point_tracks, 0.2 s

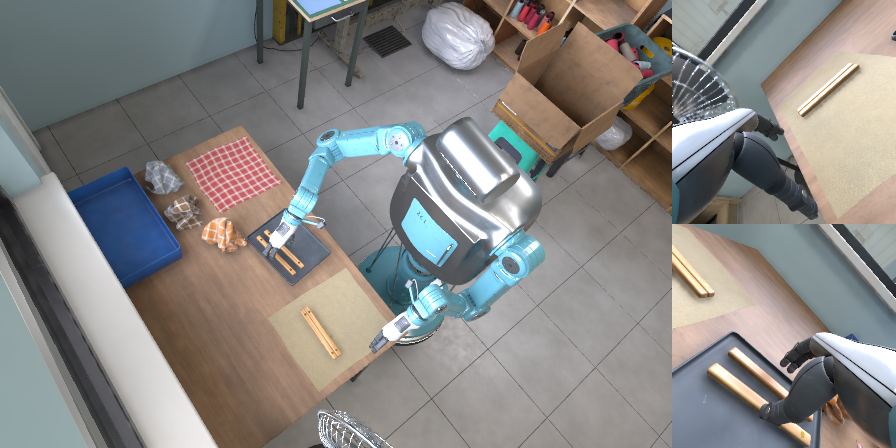R -186 88 1600, -13 48 87, -70 57 -43, 62, tips 15 8 124, 21 86 125, 4 86 125. L 159 346 1465, -14 48 87, 78 -49 39, 96, tips 15 12 123, 21 -106 124, 4 -106 125. Base. Camera 1505, 13 -48 -87
0: (280.9, 232.4, 1.496)
1: (288.8, 241.8, 1.617)
2: (270.4, 256.4, 1.582)
3: (0.015, 0.008, 0.124)
4: (0.021, 0.086, 0.125)
5: (0.004, 0.086, 0.125)
10: (396.0, 323.6, 1.361)
11: (400.0, 324.3, 1.488)
12: (372.4, 346.2, 1.442)
13: (0.015, 0.012, 0.123)
14: (0.021, -0.106, 0.124)
15: (0.004, -0.106, 0.125)
base: (0.000, 0.000, 0.000)

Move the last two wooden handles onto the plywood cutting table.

0: (279.2, 231.2, 1.508)
1: (287.1, 240.5, 1.630)
2: (268.8, 255.0, 1.594)
3: (0.015, 0.009, 0.124)
